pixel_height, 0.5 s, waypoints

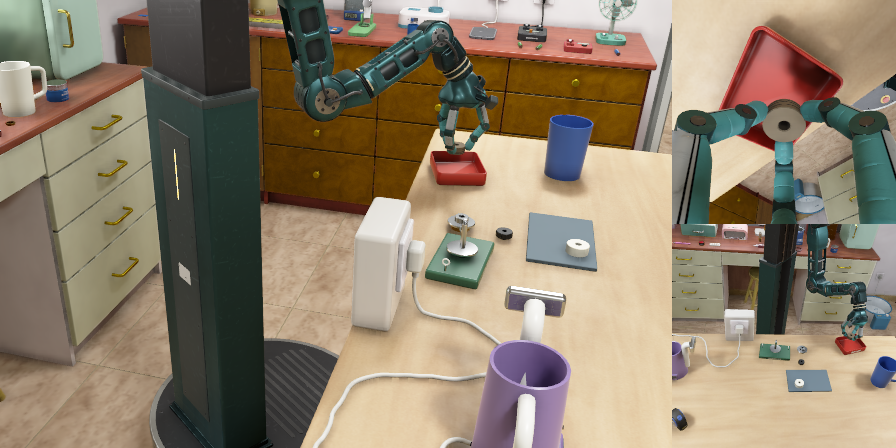R 278 562 1490, 0 100 0, -100 0 -2, 35, tips 0 -25 152, 22 13 152, -22 13 152. Base. Camera 638, 1 46 89, 100 -2 0

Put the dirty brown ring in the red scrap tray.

R455149062501500499486t500505498i494496498m508497497 B500500500
